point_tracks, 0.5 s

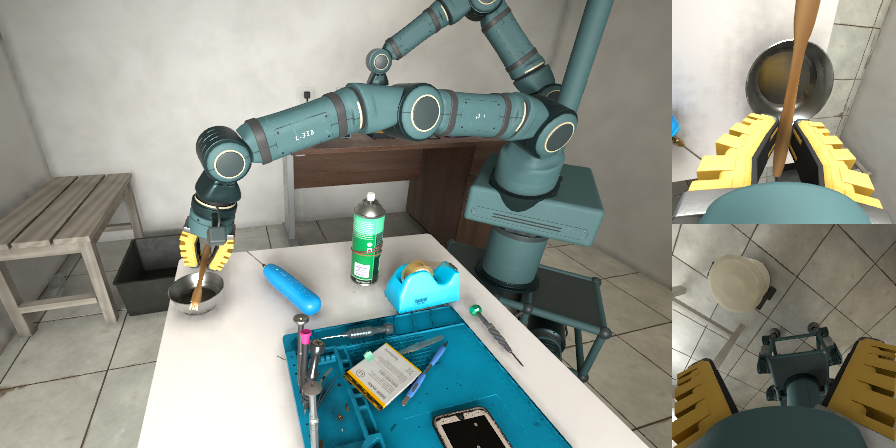R 124 -325 1171, -3 89 46, 48 -39 78, 87. L -229 61 614, -31 85 43, -94 -19 -30, 11. Camera 415, 3 -89 -46
0: (375.5, 86.6, 1.116)
1: (365.7, 128.0, 1.129)
2: (378.7, 122.4, 1.213)
10: (214.7, 197.7, 0.563)
11: (194.2, 256.9, 0.610)
12: (213.0, 259.7, 0.619)

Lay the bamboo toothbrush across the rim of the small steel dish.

0: (375.4, 86.6, 1.116)
1: (365.6, 128.0, 1.130)
2: (378.6, 122.5, 1.213)
10: (215.5, 206.0, 0.571)
11: (190.4, 263.1, 0.616)
12: (218.4, 267.1, 0.630)
